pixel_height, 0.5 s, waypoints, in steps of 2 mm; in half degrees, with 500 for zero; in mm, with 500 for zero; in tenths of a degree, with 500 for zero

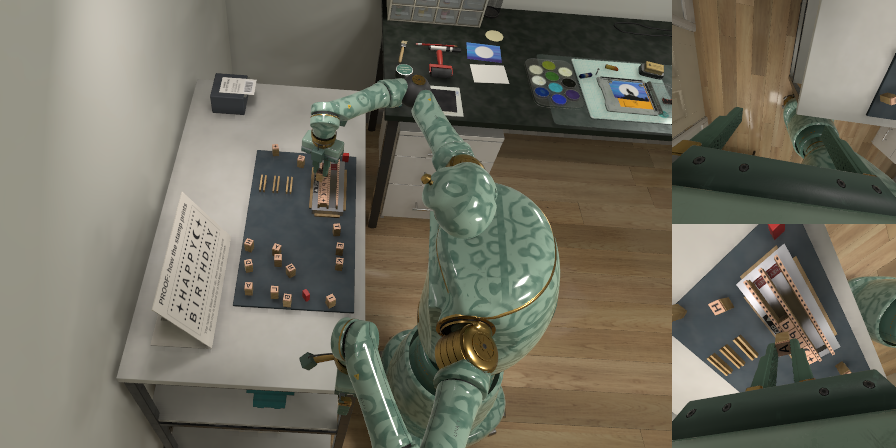R 40 1241 1106, -1 100 -1, 92 1 -39, 19. L 98 1154 437, 0 100 1, 11 -1 99, 110. Base. Camera 2165, 5 80 59, 100 -7 0

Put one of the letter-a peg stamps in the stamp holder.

R325163459500458500481 L344381506500500500500 B500500500
